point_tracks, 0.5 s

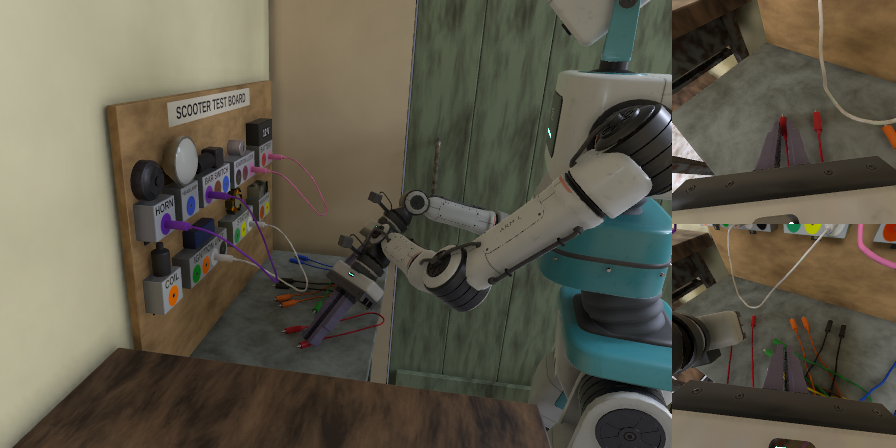R 5 129 1193, -71 70 -7, -25 -16 96, 4. L -49 235 1038, -63 76 -15, -54 -29 79, 11. Base. Camera 1320, 3 -94 -33
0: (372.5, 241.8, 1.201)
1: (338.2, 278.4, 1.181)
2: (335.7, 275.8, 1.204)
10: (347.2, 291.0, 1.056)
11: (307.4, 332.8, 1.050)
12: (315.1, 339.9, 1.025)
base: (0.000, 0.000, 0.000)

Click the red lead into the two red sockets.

0: (372.8, 246.6, 1.188)
1: (338.3, 283.8, 1.166)
2: (335.2, 280.5, 1.191)
10: (353.0, 287.9, 1.030)
11: (310.9, 327.3, 1.038)
12: (314.6, 332.8, 1.021)
